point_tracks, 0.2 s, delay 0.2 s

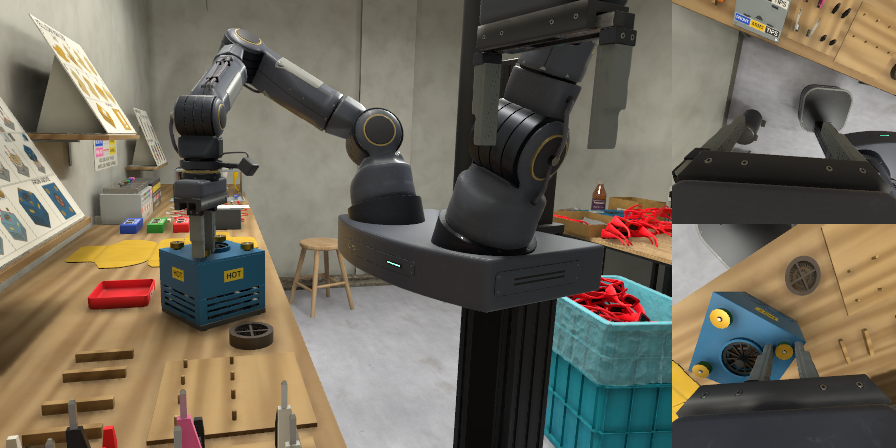R -230 42 870, -2 98 17, -16 17 -97, 31. L 171 -78 428, -2 98 17, -47 -16 87, 110. Base. Camera 337, 2 -98 -17
0: (200.6, 177.8, 0.850)
1: (208.5, 244.1, 0.895)
2: (196.2, 250.3, 0.846)
10: (548.6, -18.6, 0.407)
11: (481.0, 131.6, 0.485)
12: (607.5, 132.0, 0.372)
base: (0.000, 0.000, 0.000)

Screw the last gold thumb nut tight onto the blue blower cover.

0: (200.7, 178.2, 0.849)
1: (206.5, 245.7, 0.884)
2: (198.5, 249.4, 0.855)
10: (548.8, -18.6, 0.407)
11: (481.1, 131.7, 0.485)
12: (607.7, 132.0, 0.372)
